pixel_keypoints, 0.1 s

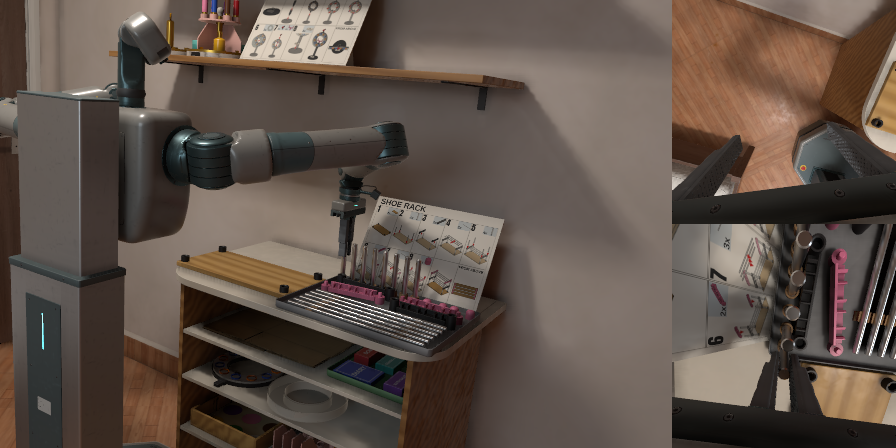R 27 86 1891, -9 97 22, -55 14 -82, 15. L -730 -166 2013, -9 97 22, 99 11 -11, 128. Base. Camera 602, 8 -97 -22

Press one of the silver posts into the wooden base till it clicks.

R510469498509524495506526501 B500500500
